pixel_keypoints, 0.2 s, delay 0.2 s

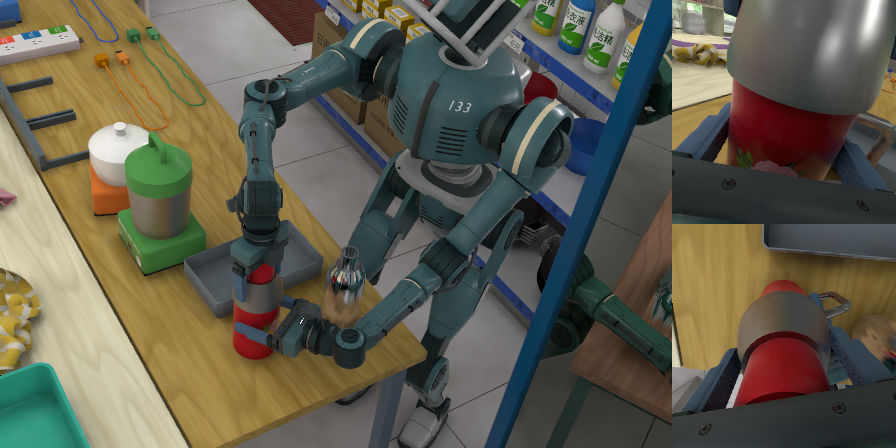R -147 108 1647, -9 73 67, 61 -50 62, 88. L -161 172 1709, -90 -30 33, 44 -57 69, 89. Base. Camera 1384, 10 -73 -67

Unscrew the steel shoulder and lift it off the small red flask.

R425515499427611500417557499 L471660500430605499405654502 B500500500
